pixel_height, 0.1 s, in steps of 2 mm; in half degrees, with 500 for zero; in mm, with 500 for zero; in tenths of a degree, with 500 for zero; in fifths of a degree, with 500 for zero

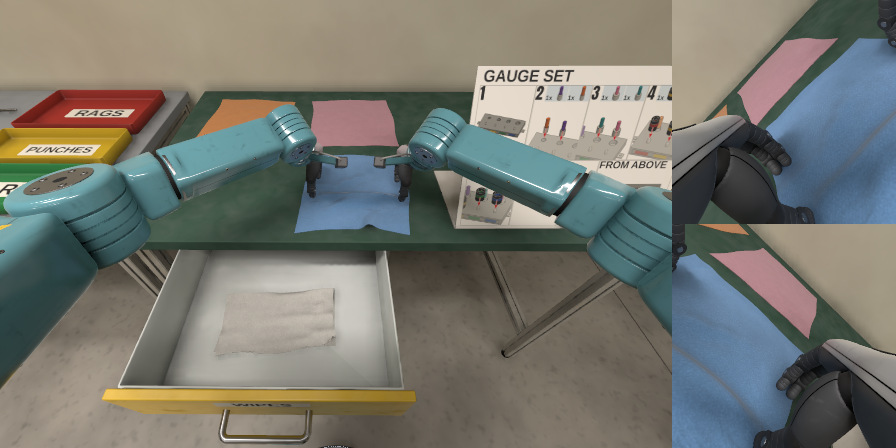R 151 444 505, 0 100 1, 8 -1 100, 49, tips 15 15 124, 21 79 125, 4 79 125. L -51 444 518, 0 100 2, -7 2 -100, 49, tips 15 -15 124, 21 -79 125, 4 -79 125. Base. Head 0 49. Camera 1311, 0 75 66, 100 0 0

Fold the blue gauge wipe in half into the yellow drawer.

R400187431500500500501t500500500i500500500m500500500 L313183431500500500501t500500500i500500500m500500500 B500500500
